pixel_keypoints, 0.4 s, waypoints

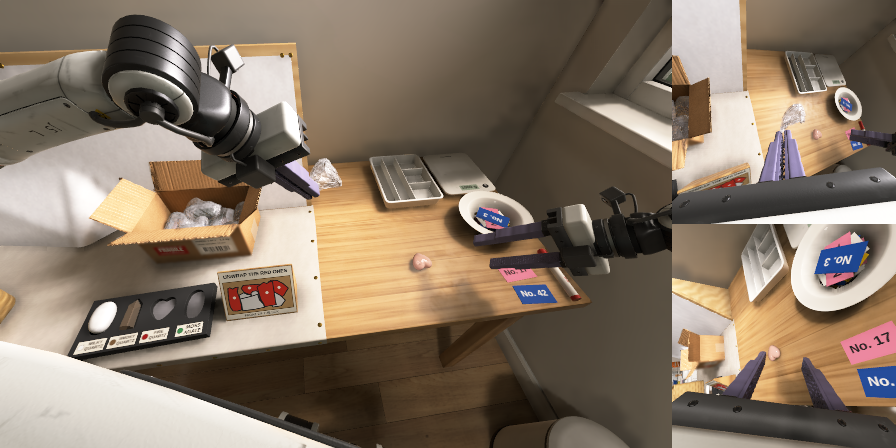R 328 60 535, -61 21 76, 65 68 33, 66. L -46 -60 434, 39 24 89, 91 -27 -33, 3. Base. Head 15 48. Camera 531, 0 -67 -74

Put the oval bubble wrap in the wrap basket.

R706506527629526499650549515 L326388401396444445387450434 B500500500
